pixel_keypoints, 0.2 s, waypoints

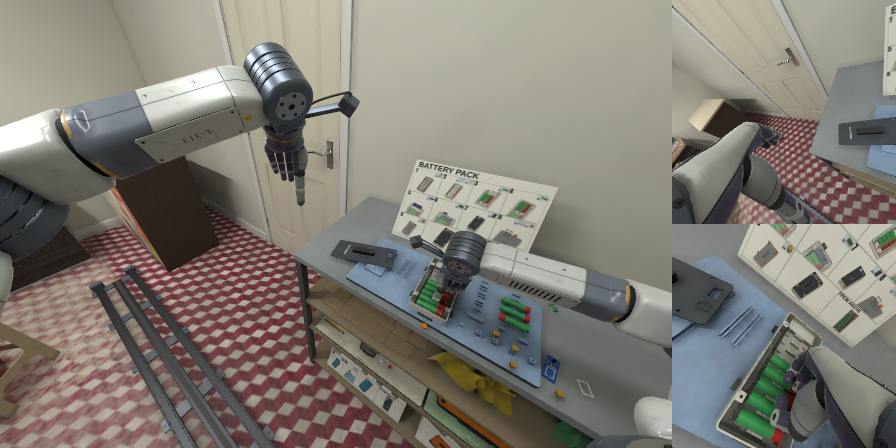R 287 200 630, -14 89 43, 59 -27 76, 8, tips 18 30 107, 18 62 107, 6 43 74, -10 40 66, -21 39 59. L -83 -82 491, 0 81 58, 23 57 -79, 96, tips 15 12 123, 21 -106 124, 4 -106 125, -13 -107 122, -28 -104 102. Base. Camera 561, 0 -81 -58

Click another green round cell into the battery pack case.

R616553506598611496601602507t500500500i499504503m500500500r500500500l500500500 L456357505465462504460427503
